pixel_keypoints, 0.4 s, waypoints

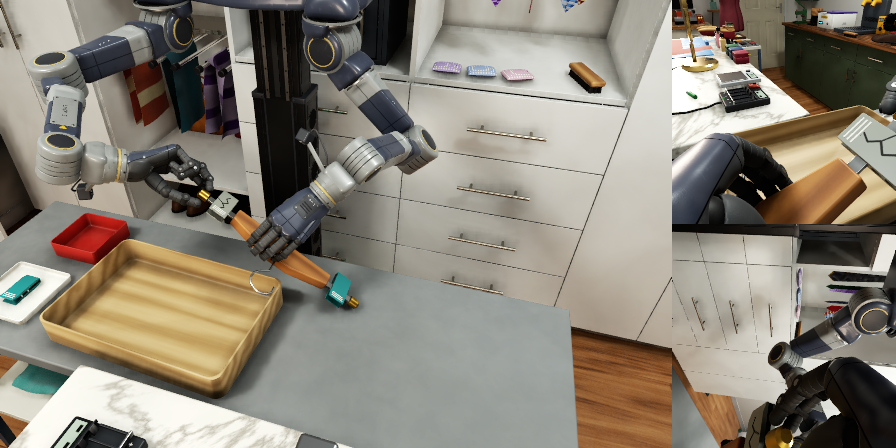R -255 -55 936, 79 59 17, 37 -68 63, 23, tips 14 28 124, 23 65 125, 7 66 125, -10 42 58, -22 42 53. L -140 26 950, -61 51 61, 44 -43 79, 40, tips 15 -19 124, 21 -73 125, 4 -75 125, -12 -74 122, -28 -70 109. Base. Camera 743, 0 -79 -61

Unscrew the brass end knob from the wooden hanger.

R309396500357470518371439482t501499500i500502500m500501500r500499505l500499505 L461469500433511494419527506t501461486i499521495m500512496r501506499l500502500 B500500500
